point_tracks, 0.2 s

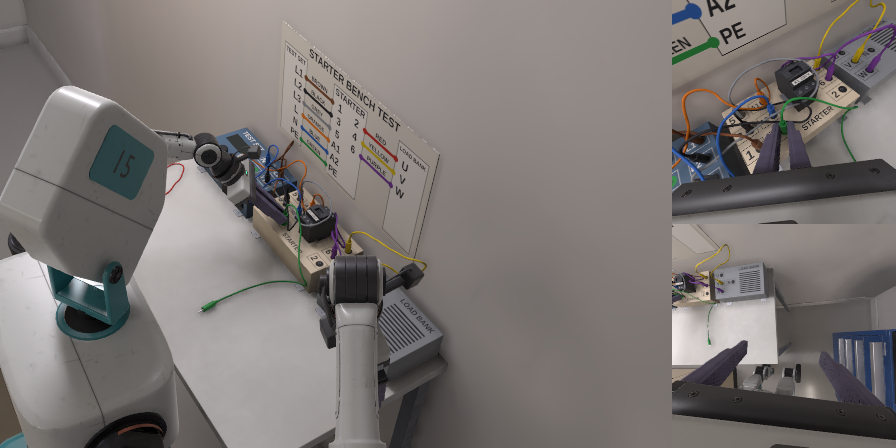R 27 205 1111, 1 53 85, 37 79 -50, 128. L -133 -20 1782, 58 54 61, 11 69 -72, 13. Base. Camera 1309, 10 -73 -68
0: (353.8, 328.0, 1.010)
1: (334.6, 318.8, 1.148)
2: (372.6, 406.3, 1.075)
10: (246.4, 185.6, 1.709)
11: (279.6, 219.2, 1.770)
12: (278.9, 209.9, 1.793)
base: (0.000, 0.000, 0.000)

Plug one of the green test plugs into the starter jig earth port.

0: (353.8, 328.3, 1.010)
1: (334.6, 319.0, 1.148)
2: (372.6, 406.5, 1.075)
10: (246.6, 185.1, 1.708)
11: (280.1, 220.8, 1.763)
12: (279.1, 207.1, 1.798)
